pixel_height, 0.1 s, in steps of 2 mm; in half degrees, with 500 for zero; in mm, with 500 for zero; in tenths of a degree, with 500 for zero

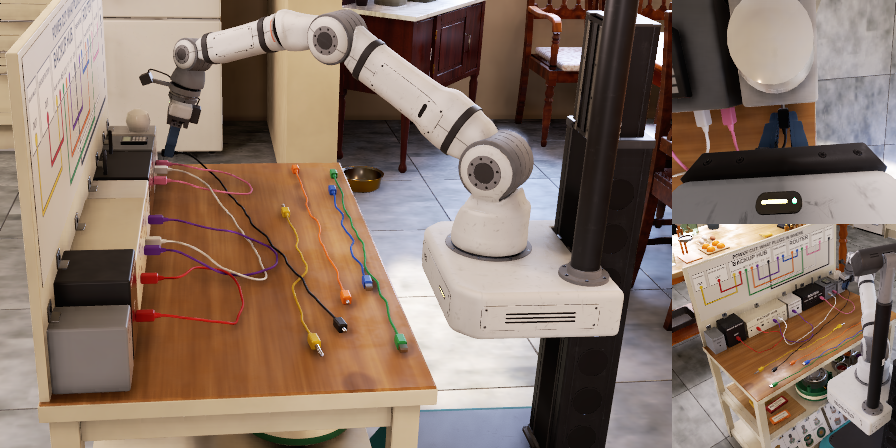R -353 659 2058, -26 96 -4, -14 0 99, 14. Base. Camera 1471, 1 37 93, 100 -3 0

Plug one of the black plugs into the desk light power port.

R164149406500500500486 B500500500
